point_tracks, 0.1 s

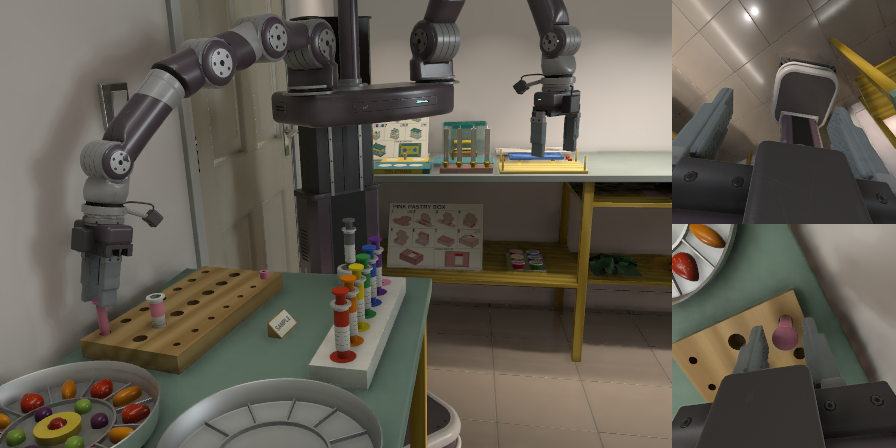R -392 119 940, -10 99 9, -83 -13 55, 35. L 478 -166 1247, 5 96 27, -85 18 -49, 94. Base. Camera 450, -5 -96 -27
0: (102.5, 223.2, 0.929)
1: (108.2, 298.6, 0.924)
2: (88.1, 291.9, 0.955)
10: (556.4, 91.3, 1.214)
11: (535.5, 150.4, 1.219)
12: (570.0, 144.4, 1.275)
base: (0.000, 0.000, 0.000)

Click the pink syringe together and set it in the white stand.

0: (102.9, 225.0, 0.930)
1: (108.5, 300.4, 0.925)
2: (88.4, 293.6, 0.955)
